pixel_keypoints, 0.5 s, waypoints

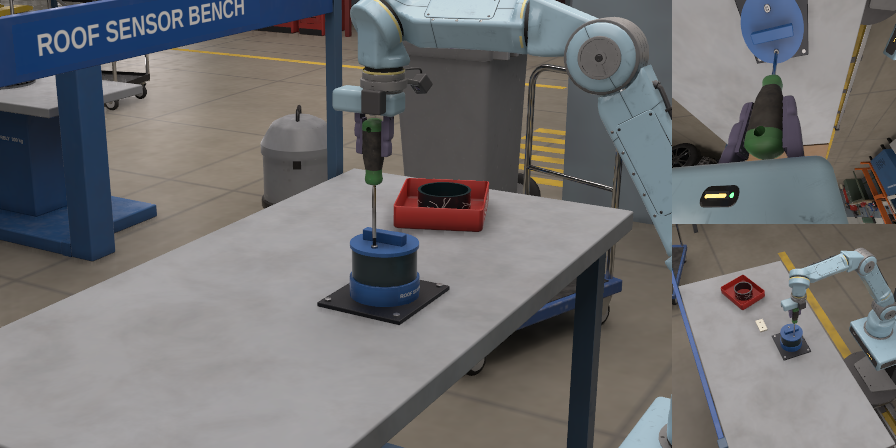R 71 -115 1689, 0 95 31, 87 15 -47, 31. Camera 681, -1 -95 -31

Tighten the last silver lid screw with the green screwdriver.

R539274495537390494540395497
